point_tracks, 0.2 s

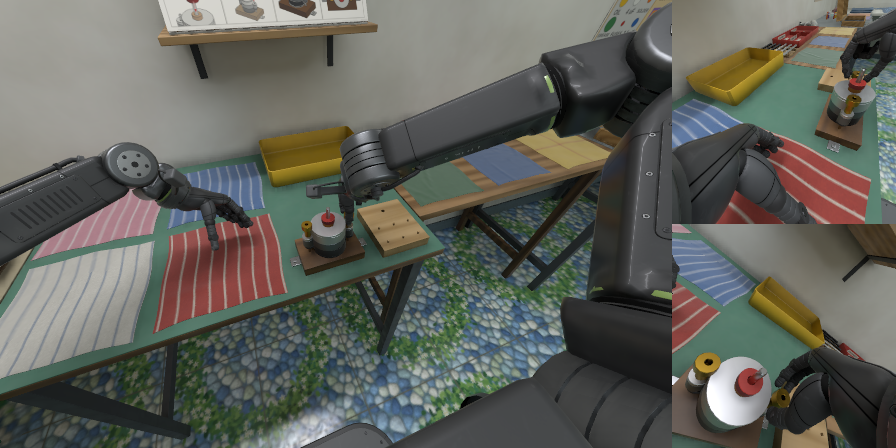R 24 -20 527, 1 72 70, -9 -69 71, 24, tips 13 21 104, 20 57 106, 5 58 105, -9 34 54, -18 33 49. L -213 19 521, 39 87 30, -35 44 -83, 81, tips 13 10 103, 18 -89 104, 3 -90 105, -11 -90 102, -24 -88 86. Base. Head -20 45. Camera 467, 0 -71 -71
0: (348.2, 162.5, 0.443)
1: (347.8, 220.5, 0.511)
2: (345.3, 206.4, 0.542)
3: (0.013, 0.021, 0.104)
4: (0.020, 0.057, 0.106)
5: (0.005, 0.058, 0.105)
6: (-0.009, 0.034, 0.054)
7: (-0.018, 0.033, 0.049)
10: (199.7, 178.5, 0.485)
11: (213.6, 244.6, 0.479)
12: (247.2, 221.5, 0.563)
13: (0.013, 0.010, 0.103)
14: (0.018, -0.089, 0.104)
15: (0.003, -0.090, 0.105)
16: (-0.011, -0.090, 0.102)
17: (-0.024, -0.088, 0.086)
base: (0.000, 0.000, 0.000)
head: (-0.350, 0.784)

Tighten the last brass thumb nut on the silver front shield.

0: (349.7, 162.6, 0.442)
1: (353.8, 219.0, 0.514)
2: (341.5, 207.2, 0.540)
6: (-0.009, 0.034, 0.055)
10: (199.7, 178.5, 0.485)
11: (213.5, 244.5, 0.479)
12: (247.2, 221.5, 0.562)
head: (-0.349, 0.783)
